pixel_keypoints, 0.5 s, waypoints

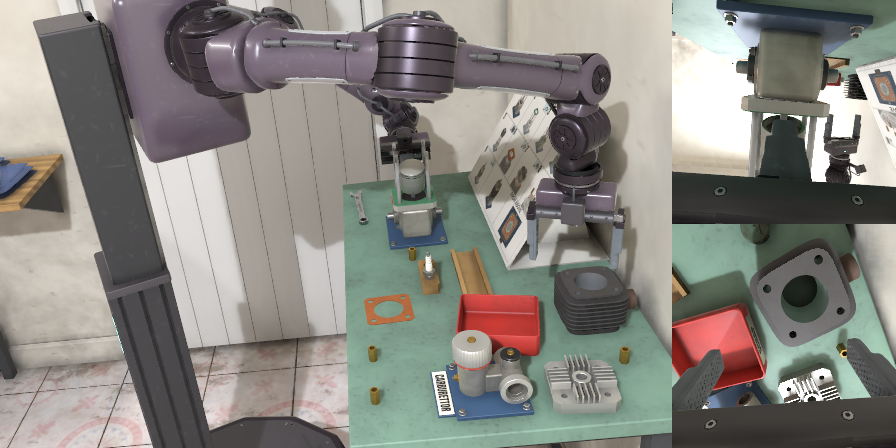R 372 49 1130, 11 88 47, 91 9 -40, 110. L 159 -106 1560, 3 68 -73, 99 -10 -5, 0. Base. Camera 755, -11 -88 -47

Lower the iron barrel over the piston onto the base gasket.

R754452522726525546775581495 L566375500577424500566427500 B500500500
